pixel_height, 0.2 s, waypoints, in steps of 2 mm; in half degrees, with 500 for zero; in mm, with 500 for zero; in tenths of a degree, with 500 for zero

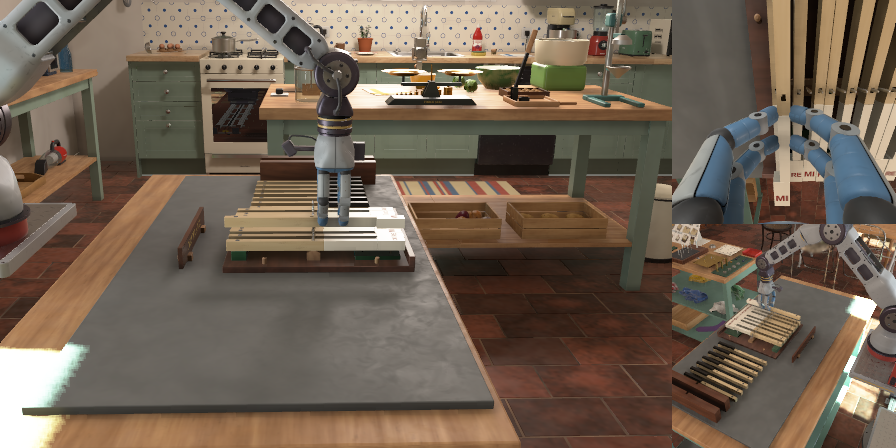R -3 364 1166, -1 100 0, -4 0 100, 7, tips 18 -11 146, 18 12 146, -18 12 146, -18 -12 146. Base. Camera 1286, 0 31 95, 100 -1 0

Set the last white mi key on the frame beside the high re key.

R331206461500500500493t500515493i500477490m500479490r500521490 B500500500
